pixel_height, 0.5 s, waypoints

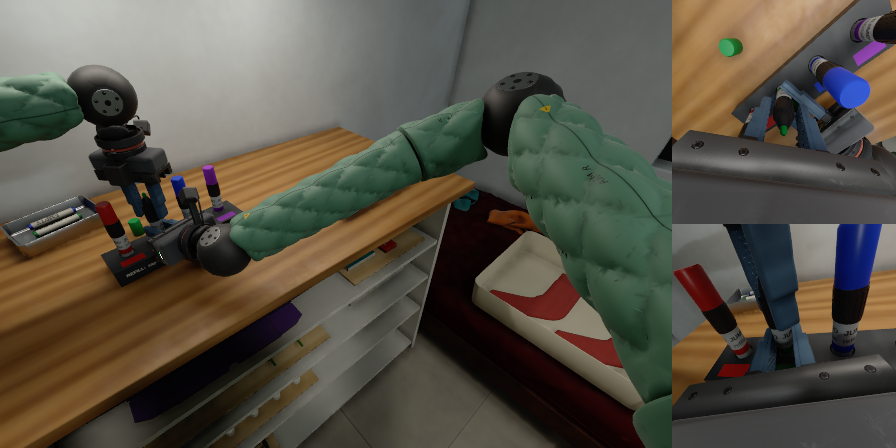R -357 381 501, -84 17 52, 52 0 85, 20. L -355 338 500, 0 100 0, 99 0 -11, 34. Base. Camera 437, 0 59 80, 100 0 0

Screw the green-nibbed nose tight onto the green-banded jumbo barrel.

R156227057500500500480 L150210099500370501500 B500500500
